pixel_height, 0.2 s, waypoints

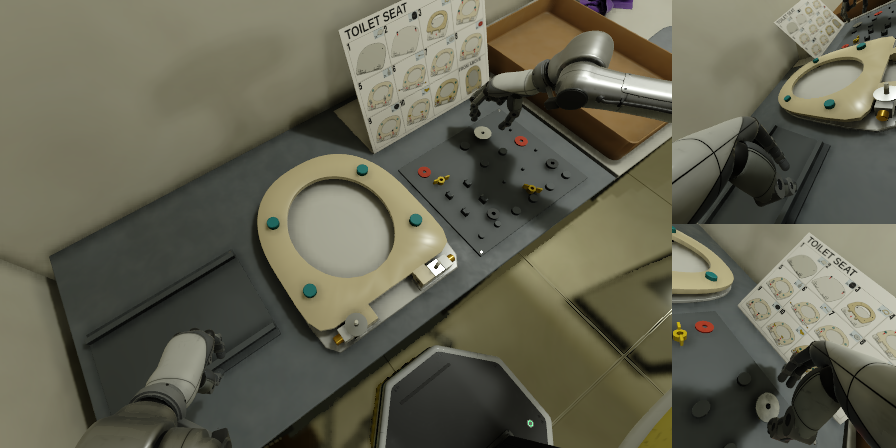R 358 653 621, 0 100 0, -80 0 60, 51, tips 13 17 134, 26 84 135, 7 84 135, -11 44 71. L -224 605 51, 0 100 0, 7 0 -100, 5, tips 16 -35 135, 17 -65 135, 7 -47 81, -11 -43 71. Base. Camera 711, -4 89 46, 100 4 0

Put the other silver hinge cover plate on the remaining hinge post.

R484126032501499500501t500500500i500500500r500500499 L218362106500500500499t500500500i500500500m500500500r500500500
